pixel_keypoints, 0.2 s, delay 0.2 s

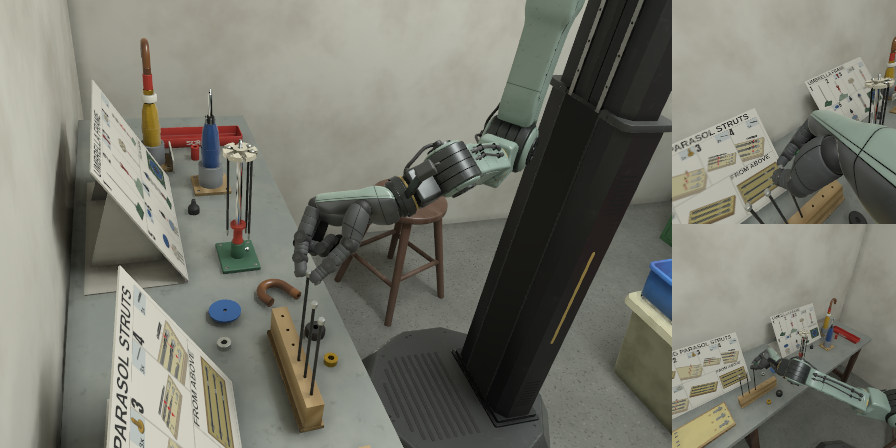R -38 66 819, -44 87 -24, -87 -35 34, 0, tips 19 43 148, 22 67 150, 8 53 86, -13 48 76. Base. Camera 757, 12 -82 -55

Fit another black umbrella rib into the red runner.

R486392521456497524446490525t501510497i502491497m500500494r500501495 B500500500
